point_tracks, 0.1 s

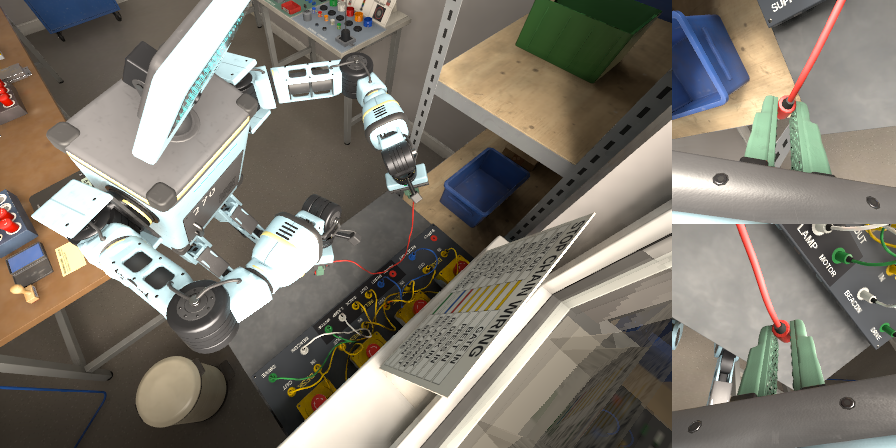R -45 119 842, -6 69 72, 19 72 -67, 12. L 239 -95 964, 39 34 85, -92 21 34, 12. Base. Camera 983, -1 -50 -87
0: (319.3, 238.2, 0.755)
1: (317.4, 262.2, 0.852)
2: (319.2, 271.9, 0.831)
10: (404.3, 174.1, 0.861)
11: (406.8, 193.8, 0.969)
12: (417.2, 191.3, 0.958)
base: (0.000, 0.000, 0.000)

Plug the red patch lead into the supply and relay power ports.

0: (331.8, 237.6, 0.751)
1: (333.8, 262.7, 0.846)
2: (334.7, 268.9, 0.833)
10: (413.7, 175.9, 0.851)
11: (417.8, 198.2, 0.952)
12: (424.2, 195.9, 0.946)
